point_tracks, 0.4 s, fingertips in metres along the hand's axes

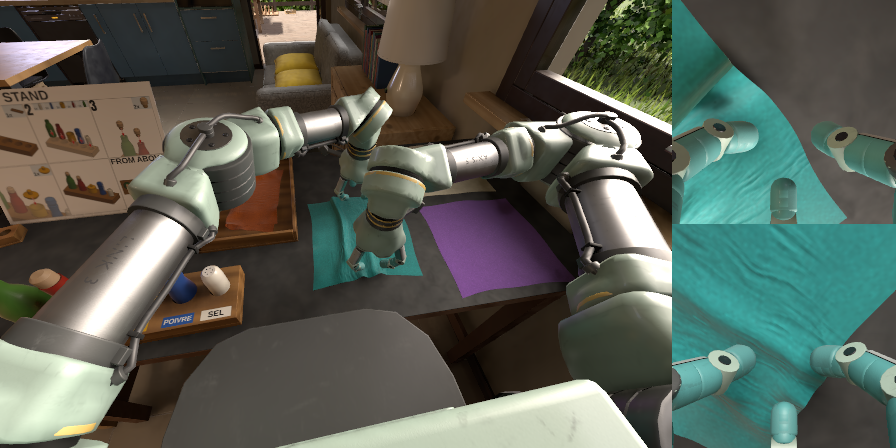R 75 72 520, -1 56 83, 10 83 -55, 39, tips 0 -29 147, 24 13 146, -24 14 147. L 50 -88 659, -2 46 89, -10 -88 46, 39, tips 0 28 147, 23 -13 147, -23 -14 146. Base. Head -10 48. Camera 471, 0 -66 -75
0: (379.7, 225.8, 0.420)
1: (367.9, 244.5, 0.536)
2: (373.0, 269.8, 0.504)
3 thumb: (0.000, -0.029, 0.147)
4 index: (0.024, 0.013, 0.146)
5 middle: (-0.024, 0.014, 0.147)
10: (358.2, 159.2, 0.553)
11: (352.1, 181.4, 0.673)
12: (355.0, 199.3, 0.646)
13 thumb: (0.000, 0.028, 0.147)
14 index: (0.023, -0.013, 0.147)
15 middle: (-0.023, -0.014, 0.146)
base: (0.000, 0.000, 0.000)
head: (-0.175, 0.839)

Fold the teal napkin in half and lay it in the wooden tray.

0: (375.6, 224.0, 0.422)
1: (362.3, 233.0, 0.552)
2: (371.4, 280.3, 0.491)
3 thumb: (0.000, -0.054, 0.147)
4 index: (0.047, 0.027, 0.146)
5 middle: (-0.047, 0.027, 0.147)
10: (355.3, 158.0, 0.555)
11: (347.9, 172.9, 0.686)
12: (353.4, 206.7, 0.635)
13 thumb: (0.000, 0.054, 0.147)
14 index: (0.047, -0.027, 0.147)
15 middle: (-0.046, -0.027, 0.147)
head: (-0.176, 0.839)
